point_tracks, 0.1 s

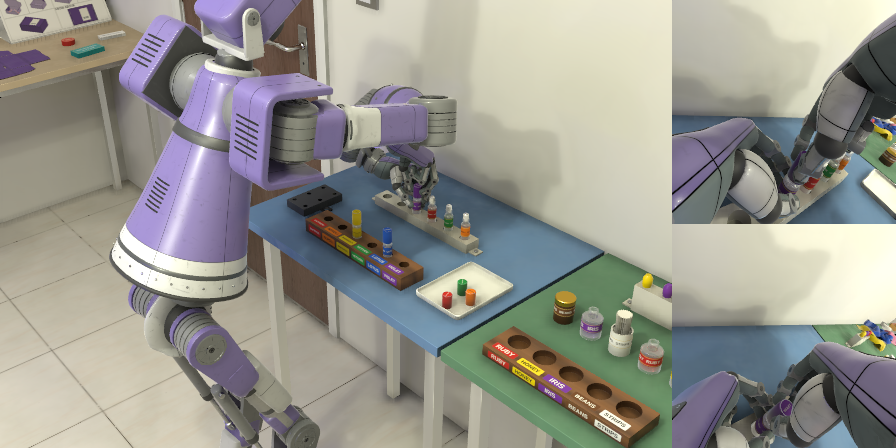R 190 -85 2014, 3 86 51, 96 11 -24, 11, tips 15 34 124, 23 60 125, 5 60 124, -10 43 56. L 190 -52 2038, 26 86 -44, -96 17 -23, 14, tips 16 -31 124, 24 -60 125, 6 -61 126, -10 -43 56. Base. Camera 1868, -3 -86 -51
0: (417.5, 139.7, 1.952)
1: (409.8, 185.7, 2.018)
2: (423.0, 187.1, 2.010)
3: (0.015, 0.034, 0.124)
4: (0.023, 0.060, 0.125)
5: (0.005, 0.060, 0.124)
6: (-0.010, 0.043, 0.056)
10: (400.6, 158.6, 2.091)
11: (408.8, 202.0, 2.034)
12: (422.2, 199.6, 2.042)
13: (0.016, -0.031, 0.124)
14: (0.024, -0.060, 0.125)
15: (0.006, -0.061, 0.126)
16: (-0.010, -0.043, 0.056)
base: (0.000, 0.000, 0.000)

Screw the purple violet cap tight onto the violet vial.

0: (417.4, 139.7, 1.952)
1: (413.0, 185.5, 2.018)
2: (420.5, 187.5, 2.008)
3: (0.018, 0.056, 0.116)
4: (0.022, 0.049, 0.121)
5: (0.005, 0.049, 0.119)
10: (400.6, 158.6, 2.091)
11: (411.6, 201.4, 2.036)
12: (419.5, 200.0, 2.041)
13: (0.016, -0.043, 0.121)
14: (0.023, -0.054, 0.123)
15: (0.006, -0.053, 0.123)
